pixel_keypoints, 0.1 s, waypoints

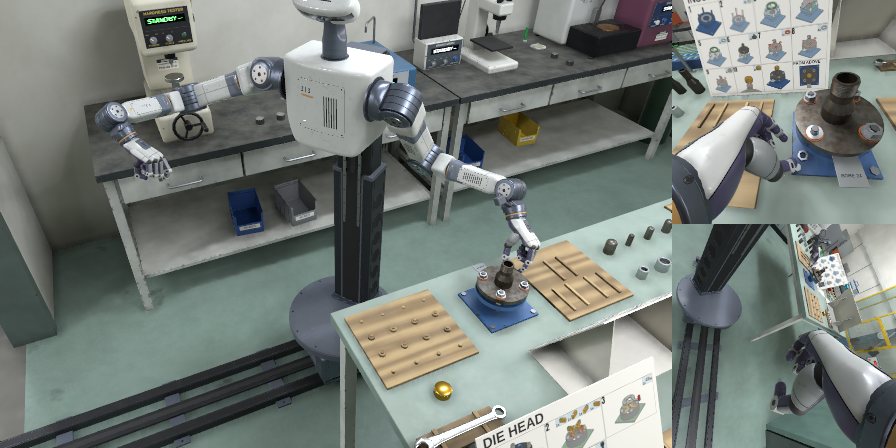R -563 -130 1624, -4 92 40, 98 11 -14, 22, tips 16 21 107, 17 72 108, 7 44 74, -10 40 66, -22 39 60. L 513 122 1525, -32 90 28, -72 -43 55, 16, tips 15 -25 124, 15 -69 126, 7 -44 74, -10 -40 66, -21 -39 59. Base. Camera 1906, -1 -79 -61

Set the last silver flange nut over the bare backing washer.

R314379500310435501325437500t500500501i500501500m500500500r500500500l500500500 L690510502666560504681571501t500500500i500500500m500501500r500500499l501499500 B500500500
